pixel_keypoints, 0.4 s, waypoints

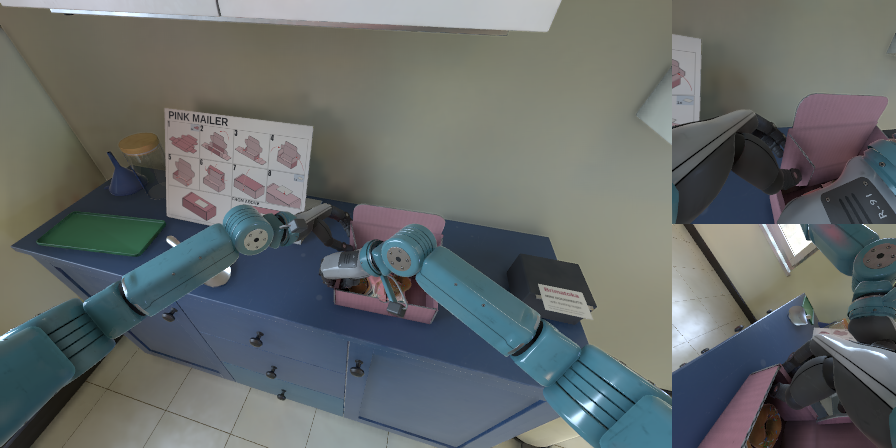R 6 129 615, -3 50 86, -97 -20 9, 3, tips 16 37 124, 21 54 125, 7 55 125. L 29 33 605, 76 55 36, -21 73 -65, 30, tips 15 -25 124, 21 -71 125, 4 -70 125. Base. Head 10 44. Camera 1362, 0 -72 -69

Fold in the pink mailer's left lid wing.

R504559509506591507499589506t507539478i498473485m498487493 L455470512496532507502502514t500503500i500499501m500499501 B500500500
